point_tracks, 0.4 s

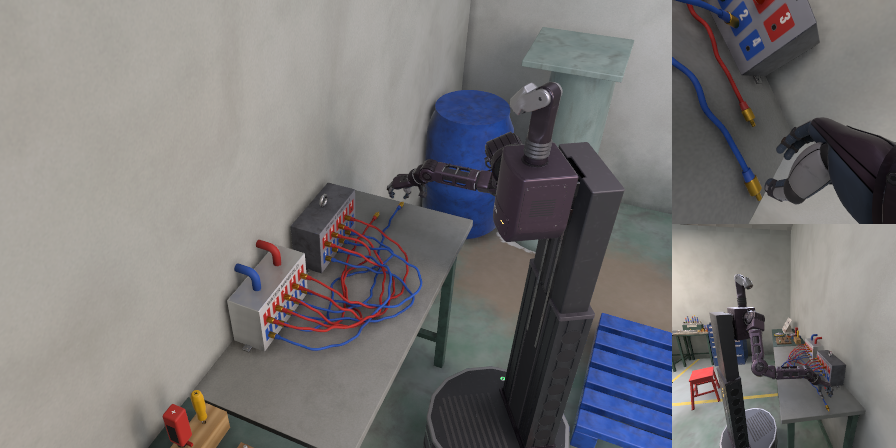R 237 -107 2437, 1 52 85, -97 -20 14, 33, tips 13 16 104, 20 62 106, 5 62 105, -8 34 56, -18 32 50. Base. Camera 1508, -3 -78 -62
0: (400.3, 176.2, 2.334)
1: (404.9, 196.2, 2.433)
2: (391.0, 193.3, 2.440)
3: (0.013, 0.016, 0.104)
4: (0.020, 0.062, 0.106)
5: (0.005, 0.062, 0.105)
6: (-0.008, 0.034, 0.056)
7: (-0.018, 0.032, 0.050)
base: (0.000, 0.000, 0.000)

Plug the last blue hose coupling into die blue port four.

0: (399.4, 176.5, 2.368)
1: (406.6, 198.8, 2.456)
2: (393.6, 194.6, 2.474)
6: (-0.008, 0.034, 0.055)
